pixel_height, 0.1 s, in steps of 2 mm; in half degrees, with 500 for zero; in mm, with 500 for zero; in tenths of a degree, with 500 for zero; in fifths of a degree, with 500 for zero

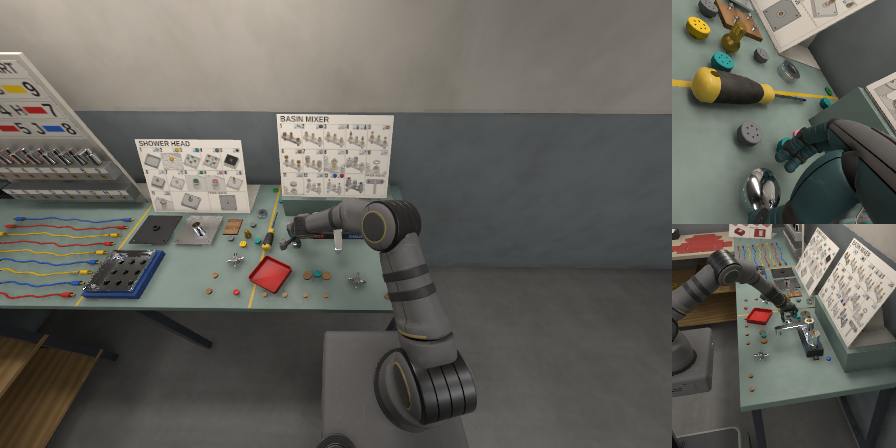R -153 698 504, 0 100 0, -49 0 87, 47, tips 13 10 104, 20 69 105, 5 69 105. Base. Head 0 50. Camera 1527, 0 77 64, 100 0 0

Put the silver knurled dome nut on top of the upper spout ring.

R295242407500500500500t500500500i500500500m500501500 B500500500
